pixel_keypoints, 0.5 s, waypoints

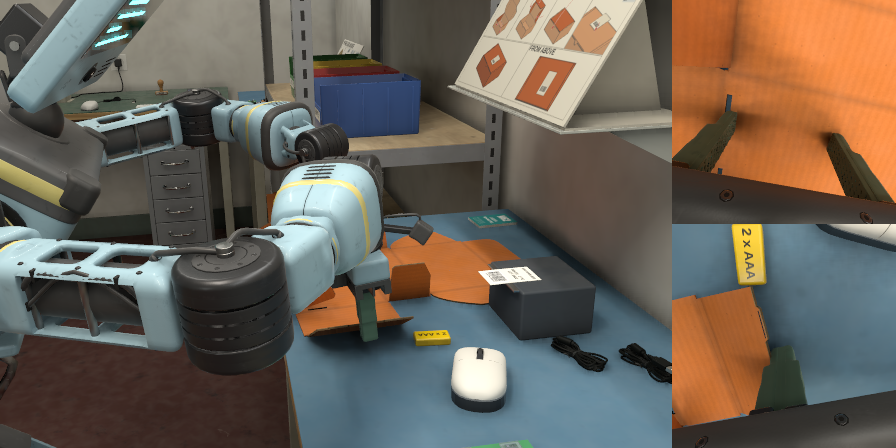R 44 144 922, 12 94 32, 23 29 -93, 0. L -1 63 1229, 11 93 34, 22 31 -92, 89. Base. Camera 474, -3 -95 -32

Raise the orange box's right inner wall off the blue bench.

R512448526517562534521571536 L491462503506573500492539504 B500500500
